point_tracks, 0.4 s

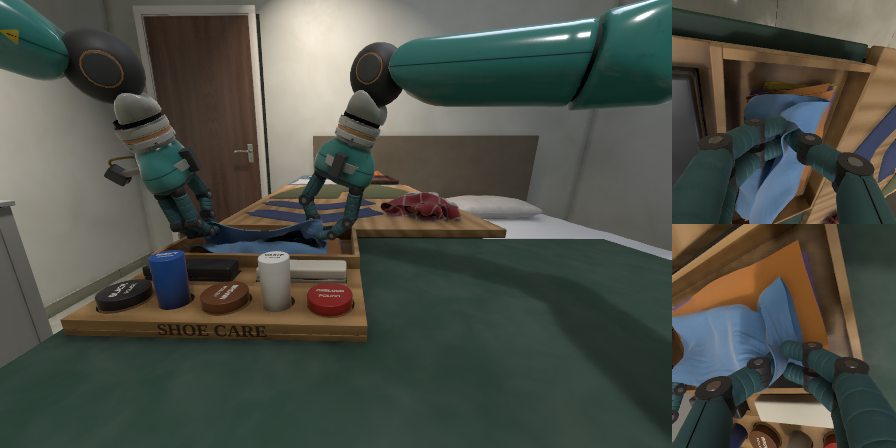R -24 9 422, -34 85 40, 89 43 -15, 0, tips 0 -8 145, 12 5 145, -12 6 145. L -217 5 429, 16 76 63, -8 -63 77, 0, tips 0 9 145, 12 -5 144, -12 -6 145. Base. Head 0 15. Camera 985, 0 -97 -26
0: (345.9, 159.7, 0.373)
1: (314.9, 225.9, 0.423)
2: (325.6, 231.0, 0.420)
3: (0.000, -0.008, 0.145)
4: (0.012, 0.005, 0.145)
5: (-0.012, 0.006, 0.145)
10: (165.0, 161.1, 0.353)
11: (208.5, 222.1, 0.437)
12: (204.7, 229.7, 0.422)
13: (0.000, 0.009, 0.145)
14: (0.012, -0.005, 0.144)
15: (-0.012, -0.006, 0.145)
base: (0.000, 0.000, 0.000)
head: (-0.001, 0.262)

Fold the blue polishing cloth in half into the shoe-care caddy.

0: (344.1, 154.9, 0.378)
1: (314.2, 221.4, 0.427)
2: (324.7, 226.5, 0.424)
3: (0.000, -0.007, 0.144)
4: (0.012, 0.004, 0.144)
5: (-0.012, 0.004, 0.144)
10: (166.5, 156.4, 0.357)
11: (208.8, 218.0, 0.440)
12: (205.1, 225.4, 0.425)
13: (0.000, 0.007, 0.145)
15: (-0.012, -0.005, 0.144)
